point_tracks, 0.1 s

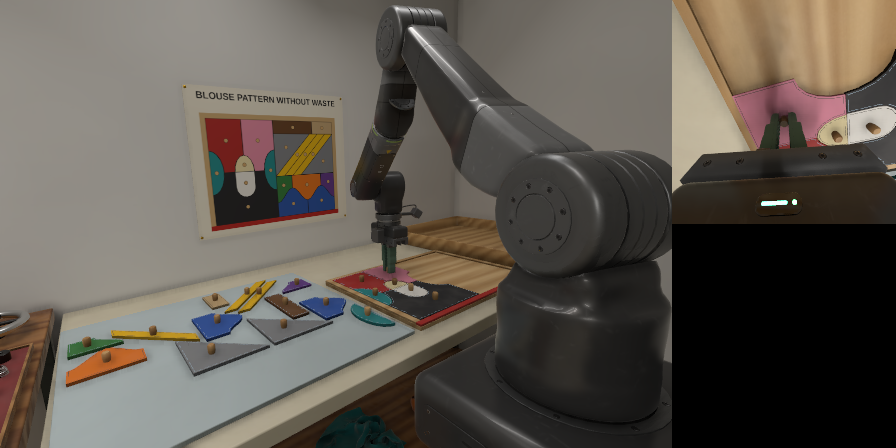R 146 120 948, 4 98 18, 43 15 -89, 12. Base. Camera 1128, -4 -98 -18
0: (387.6, 223.8, 0.926)
1: (384.9, 265.2, 0.962)
2: (391.5, 268.2, 0.934)
base: (0.000, 0.000, 0.000)

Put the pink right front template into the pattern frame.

0: (387.2, 224.0, 0.926)
1: (383.0, 264.7, 0.969)
2: (392.8, 269.3, 0.927)
